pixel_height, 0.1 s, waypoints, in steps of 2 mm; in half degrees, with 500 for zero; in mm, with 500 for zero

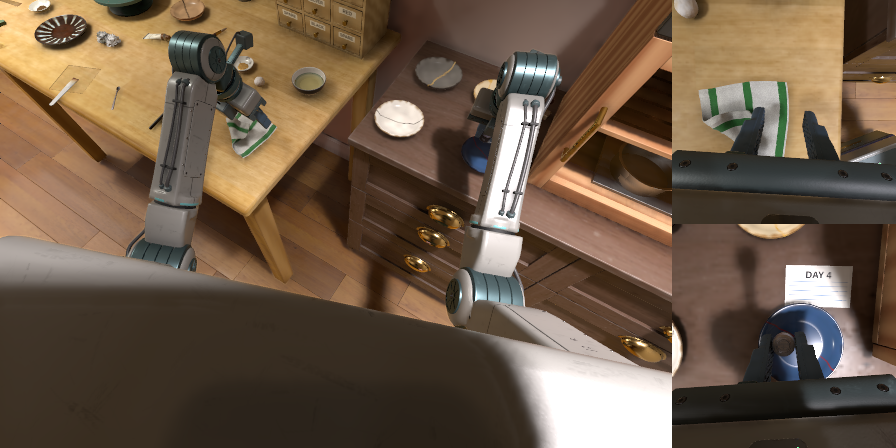R 332 553 509, 15 94 31, 90 0 -44, 23. L -176 546 551, 23 93 30, 80 0 -61, 41. Camera 1340, 0 89 46, 100 0 0

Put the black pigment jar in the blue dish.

R492139392500505500477 L256116397500501500500
